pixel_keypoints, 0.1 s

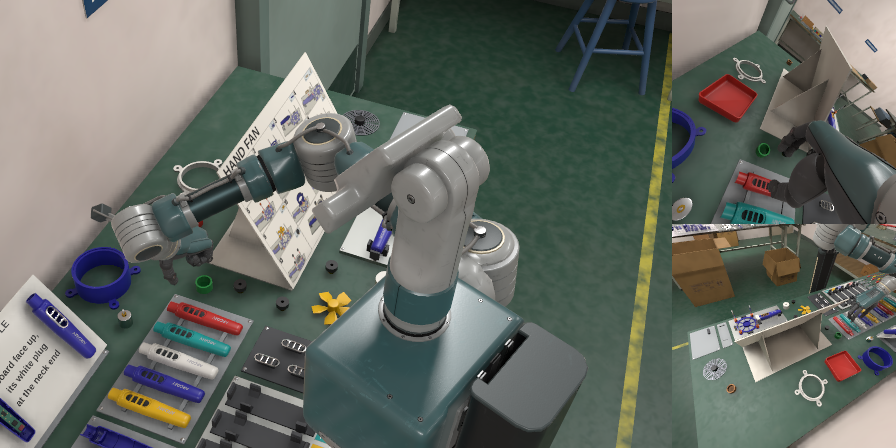R -278 80 1416, -6 69 72, 50 -60 62, 42, tips 15 18 124, 24 76 126, 7 76 126, -10 40 66, -21 39 60. Base. Camera 1963, 5 -69 -72

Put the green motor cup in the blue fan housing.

R351494528343576527370545526t500500500i500500500m500501500r500500499l500500500 B500500500
